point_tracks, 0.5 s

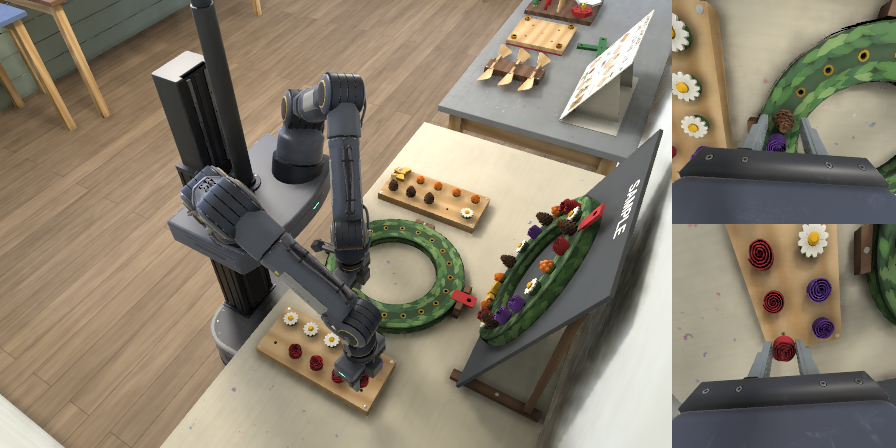R 55 333 1085, 6 68 73, 65 -58 49, 32. L 41 174 1275, 6 68 73, 53 -64 56, 45. Base. Camera 1105, -5 -68 -73
0: (359.0, 349.4, 0.998)
1: (352.7, 386.2, 1.072)
2: (367.8, 368.5, 1.098)
10: (349.5, 262.2, 1.187)
11: (357.6, 282.6, 1.293)
12: (344.5, 301.1, 1.256)
base: (0.000, 0.000, 0.000)

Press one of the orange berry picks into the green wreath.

0: (381.6, 303.9, 1.029)
1: (375.5, 340.9, 1.106)
2: (386.5, 328.3, 1.126)
10: (362.9, 226.2, 1.198)
11: (370.3, 250.3, 1.301)
12: (356.8, 265.8, 1.269)
